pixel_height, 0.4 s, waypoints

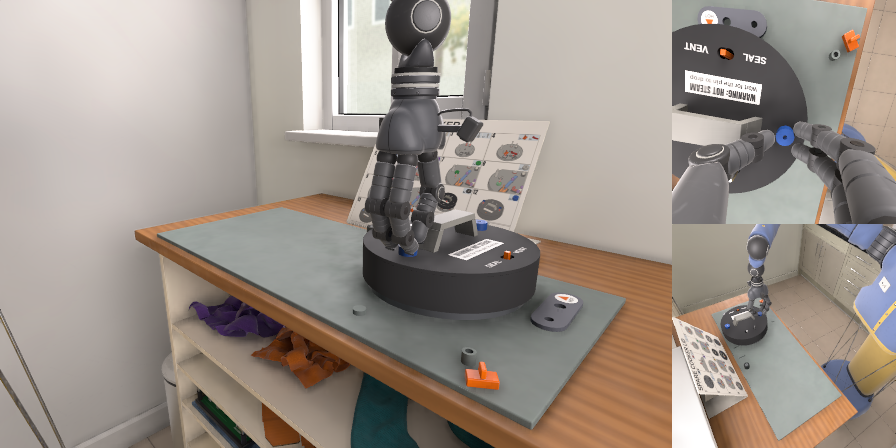R 100 167 543, 1 100 1, -66 1 -75, 23, tips 0 -24 177, 15 22 178, -15 21 178. Base. Camera 278, 0 27 96, 100 1 0

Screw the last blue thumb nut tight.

R407232111497410501499t500500500i500500500m500500500 B500500500
